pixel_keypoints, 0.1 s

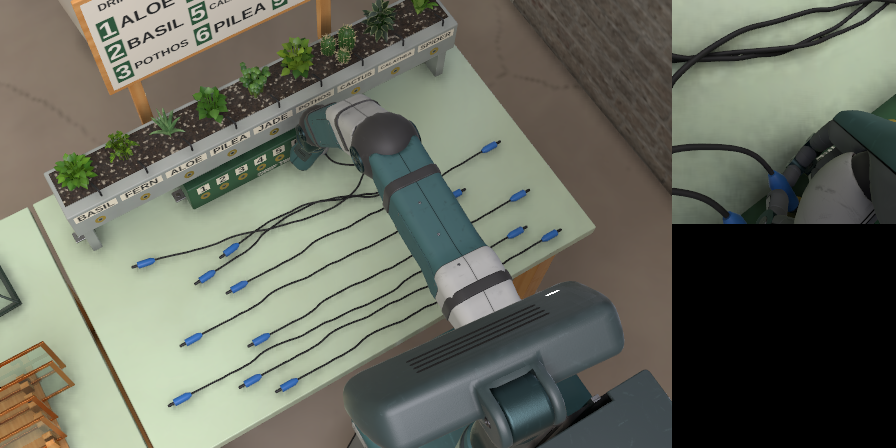R -30 -163 1897, 31 -32 89, -66 60 45, 1, tips 21 36 105, 18 59 108, 7 45 63. Base. Camera 1684, -1 -42 -91

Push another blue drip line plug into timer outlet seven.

R462397501485371502480378500t499514493i504483489m500500499 B500500500
